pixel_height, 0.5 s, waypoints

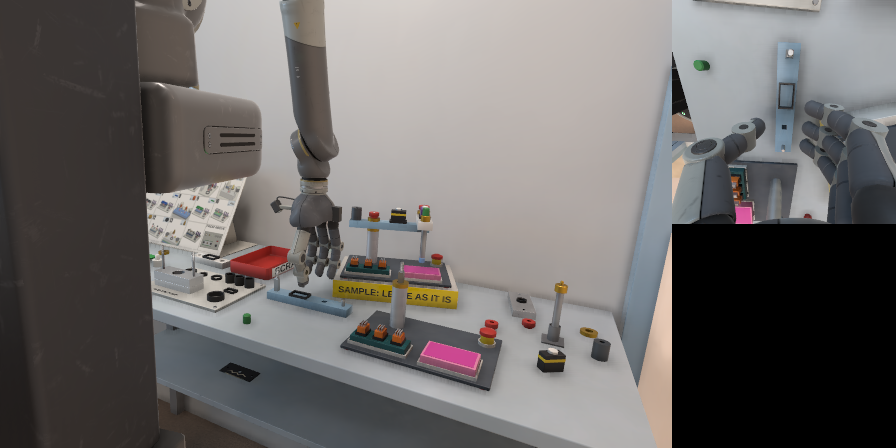R -41 302 882, 0 100 0, 44 0 90, 50, tips 0 -38 175, 30 35 178, 0 35 178, -30 35 178. Base. Camera 385, 1 21 98, 100 -4 0

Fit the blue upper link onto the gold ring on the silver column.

R311291033501499500500t500501500i500498500m500498500r500498500 B500500500
